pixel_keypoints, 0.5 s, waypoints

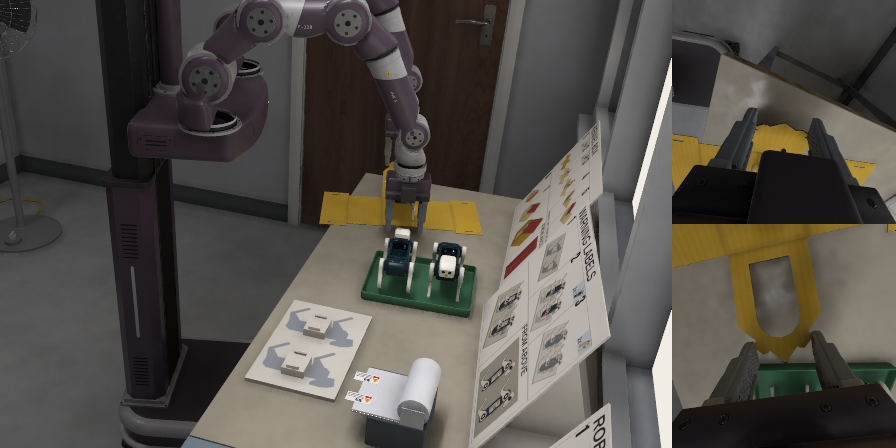R 152 2 1648, -4 87 48, 100 7 -3, 60. L 172 -168 1961, -5 88 46, 100 7 -2, 59. Base. Camera 1636, 5 -88 -47

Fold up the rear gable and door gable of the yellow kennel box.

R577401499556464510587467511 L569325487578395478551392477 B500500500
